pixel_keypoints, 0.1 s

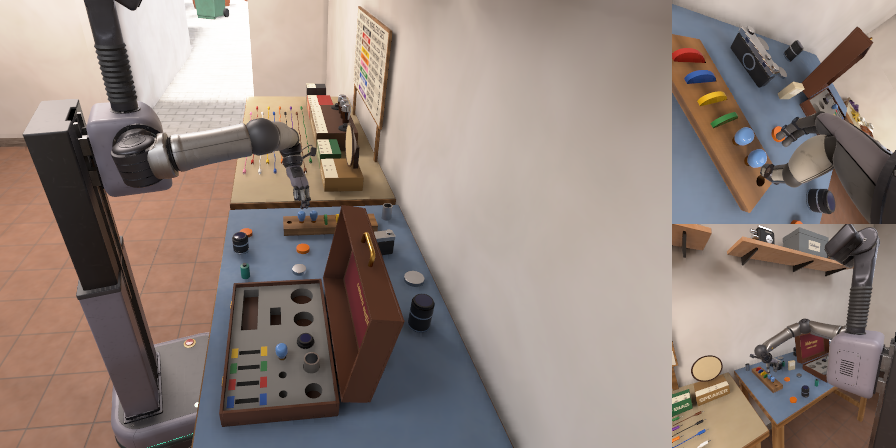R -109 -72 1354, -4 83 56, 37 53 -76, 37, tips 13 14 104, 20 64 106, 5 64 105, -8 34 55. Base. Camera 803, 4 -83 -56

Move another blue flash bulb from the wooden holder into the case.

R465417502461460505468475499t500500500i500500500r500500499 B500500500
